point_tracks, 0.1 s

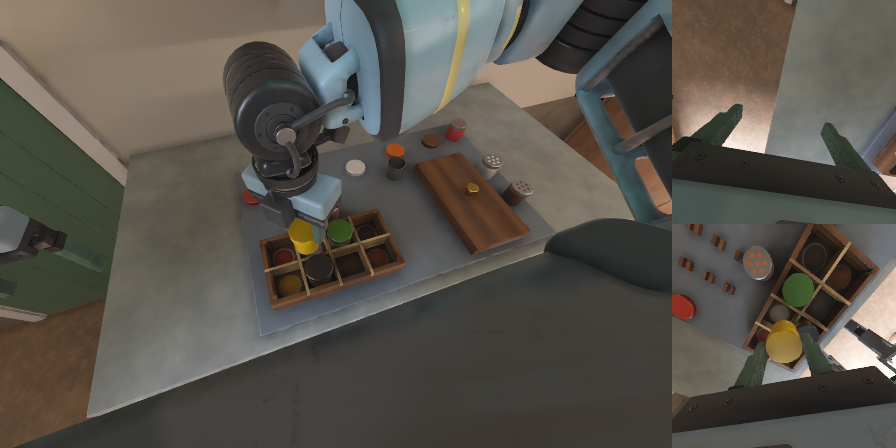R -51 8 379, 1 52 85, 89 38 -25, 47. L -421 75 353, 0 53 85, 95 -28 17, 110. Base. Head -19 58. Camera 458, 0 -53 -85
0: (289.3, 175.5, 0.276)
1: (284.8, 219.8, 0.387)
2: (321.2, 236.1, 0.370)
10: (-65.4, 233.8, 0.251)
11: (99.1, 260.8, 0.364)
12: (-2.1, 288.2, 0.342)
base: (0.000, 0.000, 0.000)
head: (-0.330, 1.015)

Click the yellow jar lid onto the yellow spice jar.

0: (264.1, 206.6, 0.258)
1: (269.5, 245.5, 0.367)
2: (301.2, 261.0, 0.353)
10: (-65.8, 234.0, 0.251)
11: (98.8, 260.8, 0.364)
12: (-2.3, 288.3, 0.342)
